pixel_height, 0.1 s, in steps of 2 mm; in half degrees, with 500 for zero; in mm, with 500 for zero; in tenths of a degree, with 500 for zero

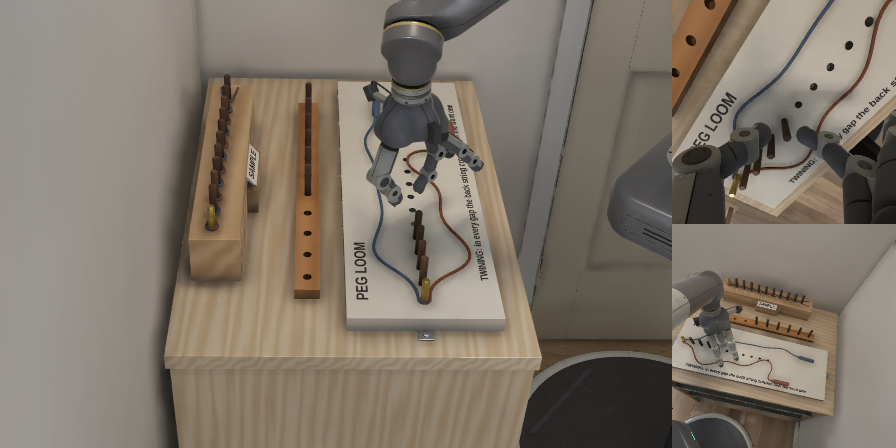R 139 943 1290, 4 100 3, 81 -6 59, 27, tips 0 -26 175, 30 114 166, 0 24 178, -30 120 161. Base. Camera 1862, 2 62 78, 100 -2 0

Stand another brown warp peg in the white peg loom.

R382176459499500501501t500499500i500511490m500500500r500504497 B500500500
